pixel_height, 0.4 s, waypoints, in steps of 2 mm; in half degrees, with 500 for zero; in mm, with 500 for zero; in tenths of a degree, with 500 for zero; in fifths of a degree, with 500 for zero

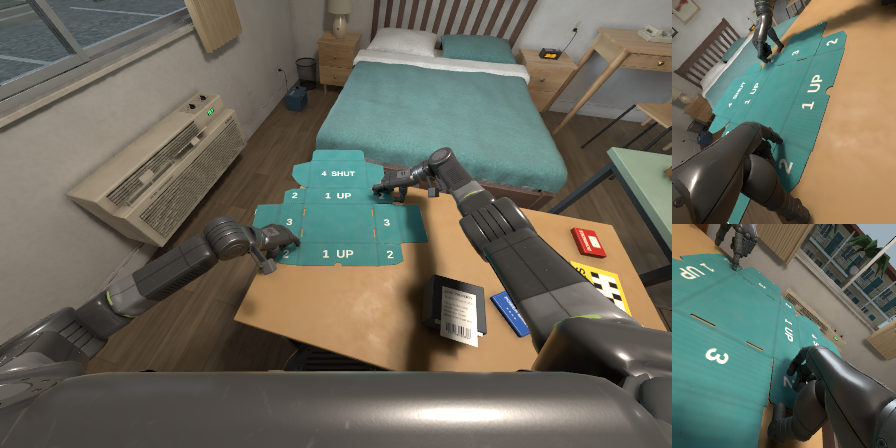R 180 610 535, -16 99 4, -96 -17 22, 27, tips 16 18 106, 16 76 108, 6 44 75, -10 40 66, -21 39 59. L -151 592 302, -3 100 -3, -65 -5 -76, 69, tips 15 12 123, 16 -99 125, 6 -44 75, -10 -40 66, -21 -39 60. Base. Head 0 54. Camera 1410, 0 82 57, 100 0 0

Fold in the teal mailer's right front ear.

R389194409500530500501t500499500i500500500m500500500l501500500 L284252414498502502496t500500500i501508502m500500500r500500500l501500500 B500500500
